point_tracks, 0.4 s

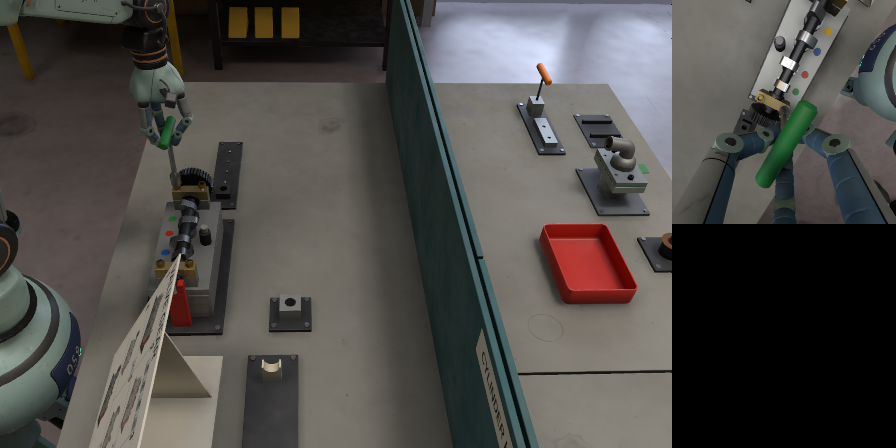R -315 -160 1221, 4 80 60, -100 2 3, 4, tips 0 -11 146, 9 6 147, -5 4 146. Base. Camera 977, 3 -73 -68
0: (154.0, 77.9, 1.149)
1: (173.1, 137.6, 1.220)
2: (160.6, 137.9, 1.221)
3: (0.000, -0.011, 0.146)
4: (0.009, 0.006, 0.147)
5: (-0.005, 0.004, 0.146)
base: (0.000, 0.000, 0.000)

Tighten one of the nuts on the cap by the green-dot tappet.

0: (150.7, 78.0, 1.146)
1: (171.4, 136.2, 1.221)
2: (160.7, 138.3, 1.217)
3: (0.001, 0.002, 0.139)
4: (-0.001, -0.006, 0.139)
5: (-0.001, 0.000, 0.143)
